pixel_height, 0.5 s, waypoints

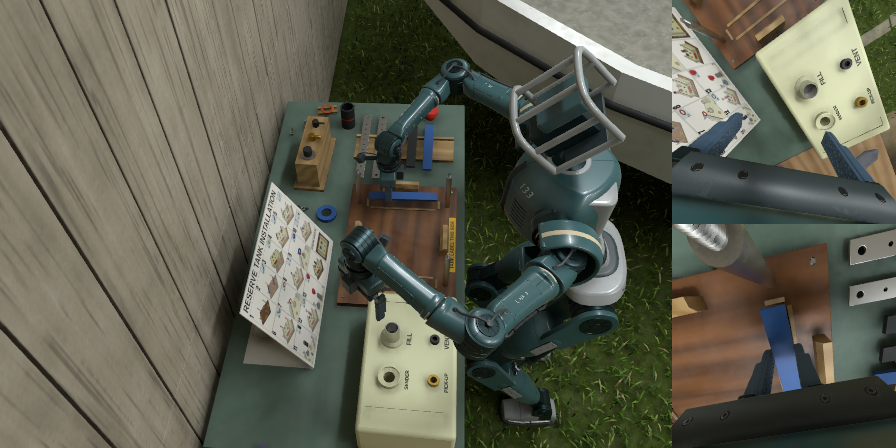R 47 1525 1341, 0 100 0, 9 0 100, 29. L -35 1301 824, 0 100 0, 62 0 -79, 110. Base. Camera 1593, -6 78 63, 100 8 0

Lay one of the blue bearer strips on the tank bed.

R388194060500500500471 L362297293500501500500
